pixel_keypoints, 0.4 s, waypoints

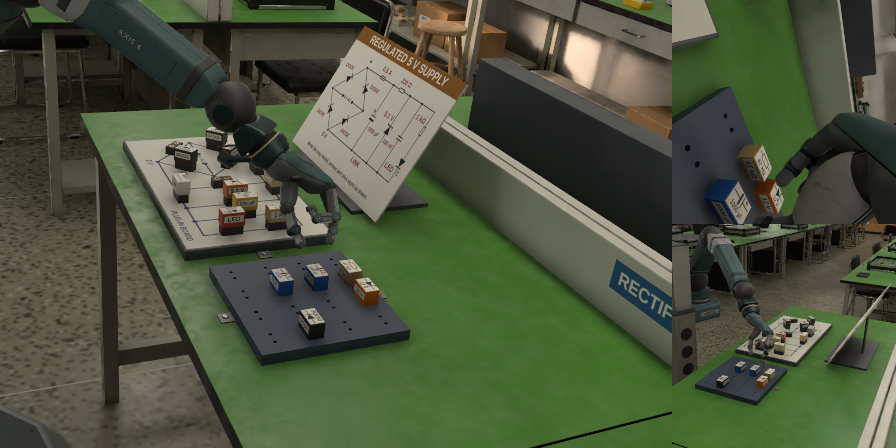R -32 21 1294, 13 99 -8, 91 -9 41, 19, tips 15 23 124, 15 70 125, 7 44 74. Base. Camera 664, 10 -89 -44

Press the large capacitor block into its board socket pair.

R468405501469520502489516501t501500500i500499500m500500500 B487500496
